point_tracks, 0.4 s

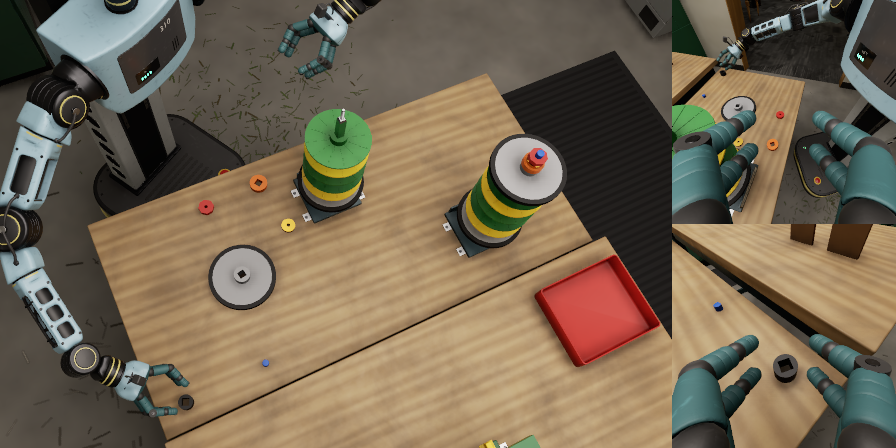R -360 384 1454, 78 45 43, -30 88 -37, 46, tips 19 -31 131, 19 31 131, -19 31 131, -19 -32 131. L -86 -360 1434, -70 68 21, -64 -73 23, 52, tips 19 34 131, 19 -34 131, -19 -34 131, -19 34 131. Base. Camera 1589, 8 -36 -93
0: (123.9, 376.2, 1.402)
1: (179.3, 380.5, 1.466)
2: (167.5, 409.6, 1.442)
3: (0.019, -0.031, 0.131)
4: (0.019, 0.031, 0.131)
5: (-0.019, 0.031, 0.131)
6: (-0.019, -0.032, 0.131)
10: (334.2, 18.8, 1.409)
11: (285.7, 48.4, 1.442)
12: (306.1, 70.5, 1.426)
13: (0.019, 0.034, 0.131)
14: (0.019, -0.034, 0.131)
15: (-0.019, -0.034, 0.131)
16: (-0.019, 0.034, 0.131)
base: (0.000, 0.000, 0.000)

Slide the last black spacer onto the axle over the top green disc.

0: (135.9, 381.5, 1.424)
1: (189.8, 386.3, 1.488)
2: (177.9, 415.0, 1.463)
4: (0.019, 0.032, 0.131)
10: (334.2, 18.8, 1.409)
11: (285.6, 48.3, 1.442)
12: (306.2, 70.6, 1.426)
15: (-0.019, -0.035, 0.131)
16: (-0.019, 0.035, 0.131)
